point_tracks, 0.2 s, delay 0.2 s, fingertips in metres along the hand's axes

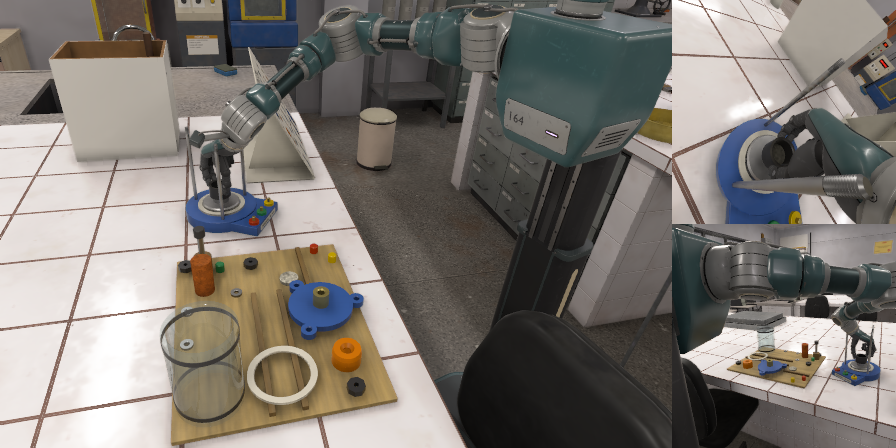R -281 -95 1141, -5 83 55, -69 -43 58, 42, tips 15 17 124, 24 73 126, 6 75 125, -10 42 56, -22 42 51. Base. Camera 644, 4 -83 -55
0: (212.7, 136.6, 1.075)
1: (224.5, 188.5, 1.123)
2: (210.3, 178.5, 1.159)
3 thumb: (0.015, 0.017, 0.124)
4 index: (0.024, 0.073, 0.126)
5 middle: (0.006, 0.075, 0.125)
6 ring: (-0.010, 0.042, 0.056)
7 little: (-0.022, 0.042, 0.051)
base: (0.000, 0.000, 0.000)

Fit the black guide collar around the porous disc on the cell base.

0: (213.0, 140.7, 1.080)
1: (223.1, 191.0, 1.133)
2: (212.2, 183.3, 1.160)
3 thumb: (0.016, 0.030, 0.123)
4 index: (0.023, 0.067, 0.125)
5 middle: (0.006, 0.067, 0.123)
6 ring: (-0.011, 0.043, 0.056)
7 little: (-0.021, 0.041, 0.051)
